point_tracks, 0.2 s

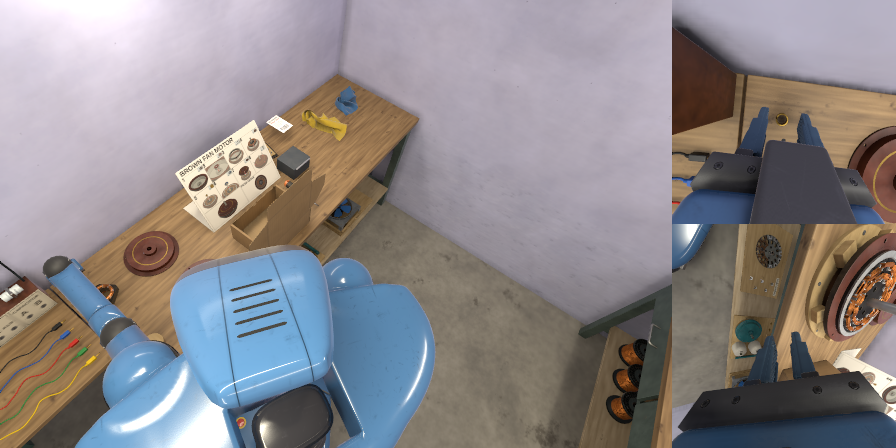R -281 259 1369, -51 19 84, -83 -37 -42, 22. L -956 191 1332, -44 25 86, 62 -61 50, 43. Base. Camera 1380, 11 -55 -83
0: (271.1, 291.7, 1.268)
1: (264.4, 294.5, 1.378)
2: (254.0, 291.2, 1.360)
10: (63.8, 271.5, 1.229)
11: (78.6, 270.2, 1.348)
12: (61.5, 282.0, 1.317)
base: (0.000, 0.000, 0.000)

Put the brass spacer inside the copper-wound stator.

0: (271.1, 291.7, 1.268)
1: (264.5, 294.5, 1.378)
2: (254.0, 291.2, 1.360)
10: (66.7, 273.6, 1.244)
11: (81.1, 272.2, 1.363)
12: (64.3, 283.9, 1.332)
